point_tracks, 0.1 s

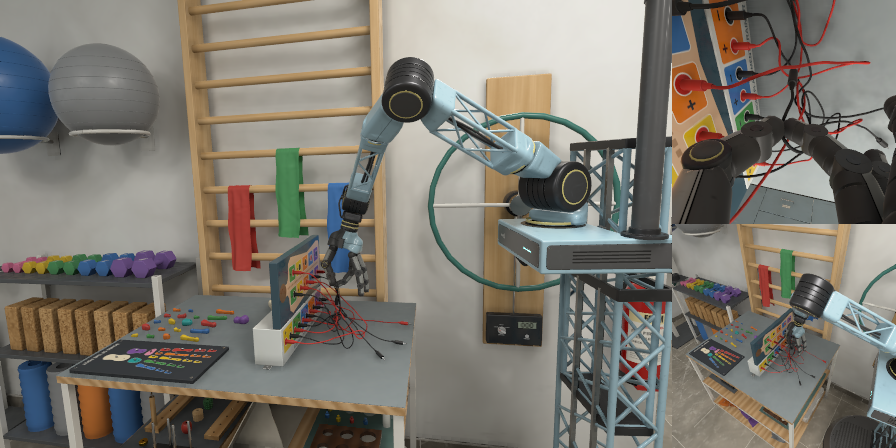R 2 190 1417, -23 97 12, 93 26 -26, 0, tips 0 -11 176, 30 100 174, 0 7 179, -30 97 175. Camera 1394, -4 -99 -15
0: (343.8, 245.3, 1.402)
1: (332.7, 278.6, 1.419)
2: (338.2, 280.4, 1.414)
3: (0.000, -0.011, 0.176)
4: (0.030, 0.100, 0.174)
5: (0.000, 0.007, 0.179)
6: (-0.030, 0.097, 0.175)

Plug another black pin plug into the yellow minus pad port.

0: (347.4, 239.7, 1.397)
1: (336.3, 273.2, 1.414)
2: (341.8, 275.0, 1.409)
3: (0.000, 0.005, 0.169)
4: (0.030, 0.096, 0.176)
5: (0.000, -0.016, 0.166)
6: (-0.030, 0.094, 0.176)
